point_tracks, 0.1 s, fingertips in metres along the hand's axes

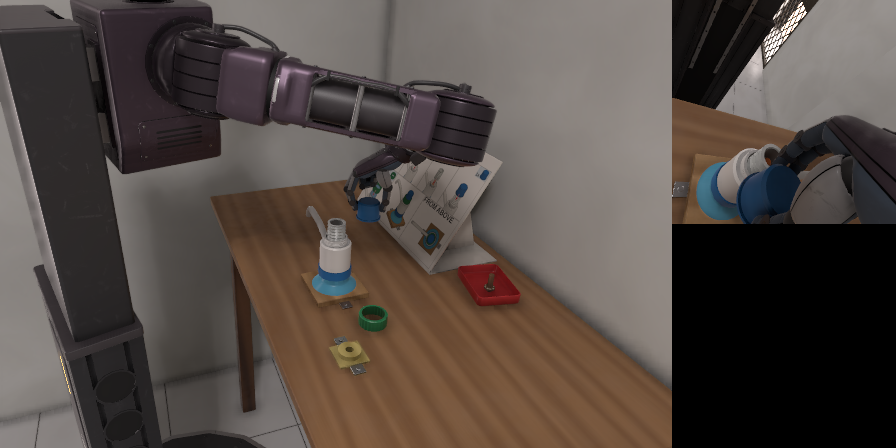R 62 -37 1005, -3 88 47, -98 -12 18, 37, tips 13 13 105, 20 62 105, 5 63 105, -8 35 49, -18 34 44. Base. Camera 637, 3 -88 -47
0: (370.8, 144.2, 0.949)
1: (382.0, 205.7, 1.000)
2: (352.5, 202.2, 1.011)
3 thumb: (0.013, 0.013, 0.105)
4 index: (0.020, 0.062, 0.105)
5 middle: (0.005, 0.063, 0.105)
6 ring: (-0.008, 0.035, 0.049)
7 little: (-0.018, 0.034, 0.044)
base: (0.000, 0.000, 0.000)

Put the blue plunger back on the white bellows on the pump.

0: (349.9, 144.5, 0.957)
1: (357.9, 204.4, 1.013)
2: (335.9, 203.0, 1.014)
3 thumb: (0.013, 0.020, 0.104)
4 index: (0.019, 0.059, 0.105)
5 middle: (0.005, 0.059, 0.104)
7 little: (-0.018, 0.035, 0.045)
